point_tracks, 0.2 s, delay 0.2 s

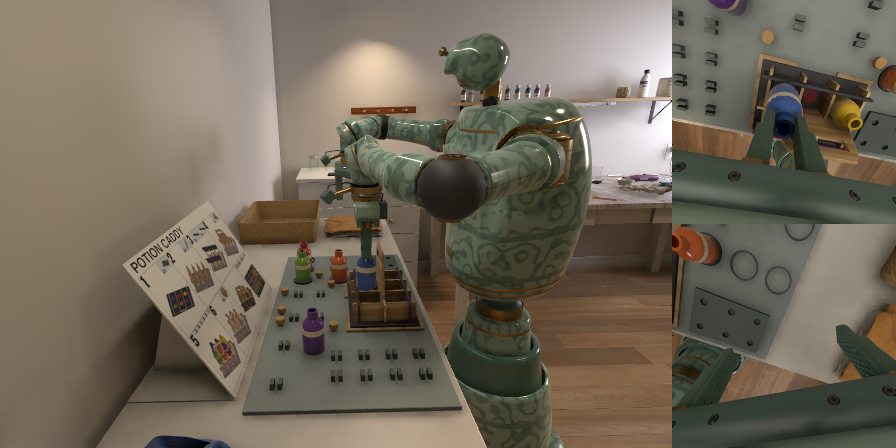R 48 -78 1218, 2 95 30, -58 -23 78, 110. L 67 61 852, 3 95 30, -1 -30 95, 21. Base. Camera 496, -3 -95 -30
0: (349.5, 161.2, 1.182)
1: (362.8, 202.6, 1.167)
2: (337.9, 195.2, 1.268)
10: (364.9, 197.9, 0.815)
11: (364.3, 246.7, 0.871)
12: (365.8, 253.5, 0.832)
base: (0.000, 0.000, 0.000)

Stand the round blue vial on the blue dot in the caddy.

0: (349.5, 161.1, 1.182)
1: (362.9, 202.5, 1.167)
2: (338.0, 195.2, 1.268)
10: (365.0, 202.2, 0.819)
11: (364.8, 252.1, 0.865)
12: (365.5, 255.5, 0.846)
